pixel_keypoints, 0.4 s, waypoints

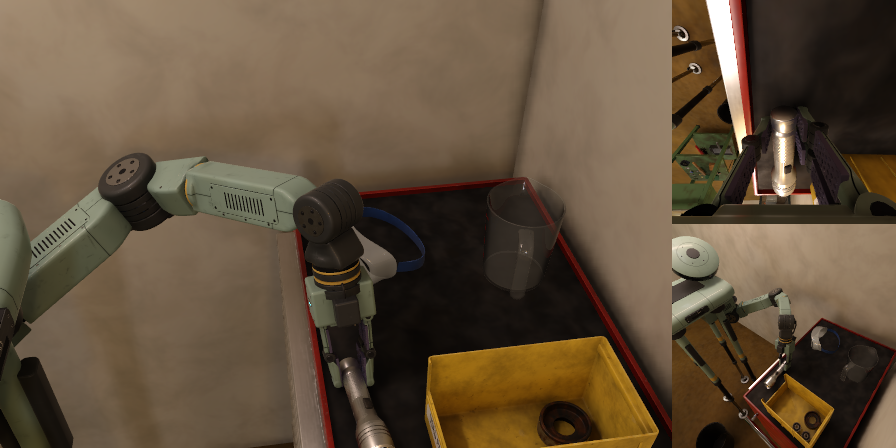R 21 207 1025, 13 91 39, 97 -20 15, 29. Camera 833, -1 -77 -63

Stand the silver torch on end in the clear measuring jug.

R499595463514691490527687480
